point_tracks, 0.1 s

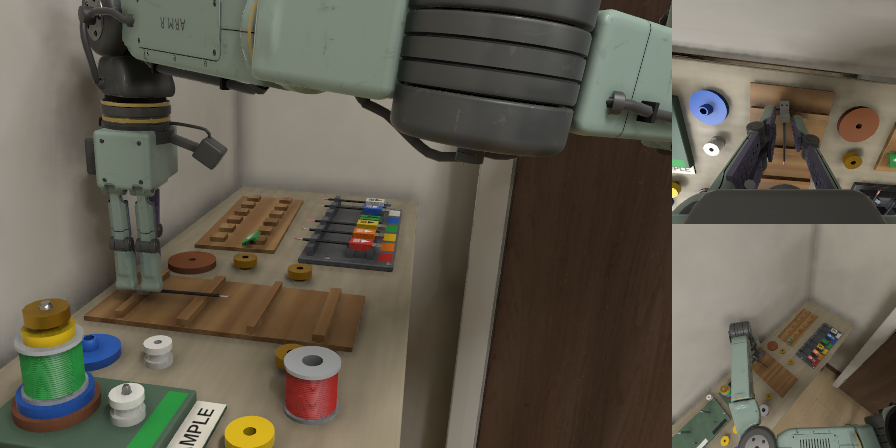R -200 45 596, -5 95 30, 5 -30 95, 21. Base. Camera 276, 4 -95 -30
0: (138.0, 153.0, 0.560)
1: (136.6, 273.8, 0.577)
2: (150.9, 259.4, 0.616)
base: (0.000, 0.000, 0.000)

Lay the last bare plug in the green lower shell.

0: (139.3, 161.8, 0.564)
1: (136.7, 281.4, 0.581)
2: (150.9, 266.5, 0.620)
